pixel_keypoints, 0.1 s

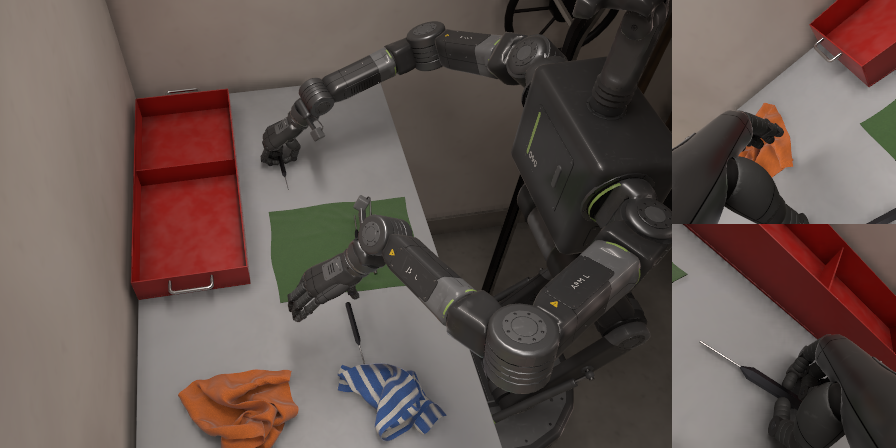R -145 -158 1698, 0 62 79, -97 18 -13, 2, tips 17 34 106, 18 58 107, 6 44 66, -10 41 59, -21 40 54. L -21 145 1247, 0 62 79, 98 -15 11, 96, tips 15 12 123, 21 -106 124, 4 -106 125, -13 -107 122, -28 -104 102. Base. Camera 1234, 0 -62 -79

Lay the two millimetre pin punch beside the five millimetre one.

R441356495446405495441406496t500502499i501496499m500501498r500501498l500500499 B500500500
